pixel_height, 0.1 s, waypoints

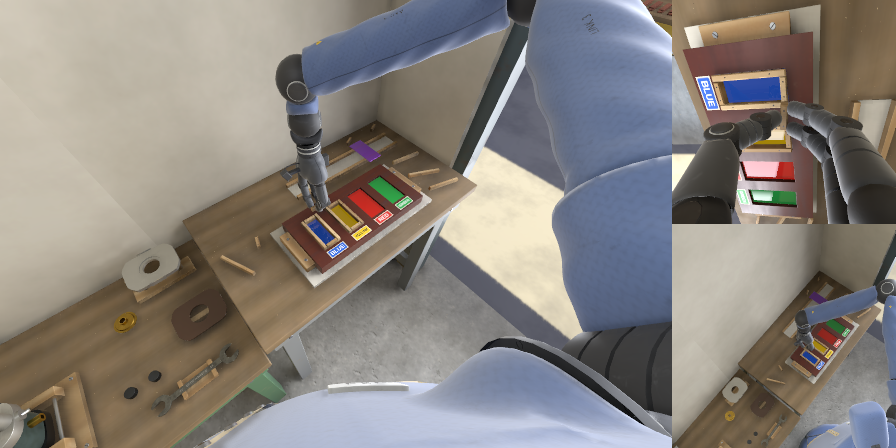R -58 646 556, 5 99 -10, -50 11 86, 5, tips 0 -14 176, 15 13 178, -15 14 178. Base. Head -13 53. Camera 745, 0 80 60, 100 0 0

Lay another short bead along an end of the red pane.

R348201099500489499495t500509496i500494498m500495498 B500500500 E500499
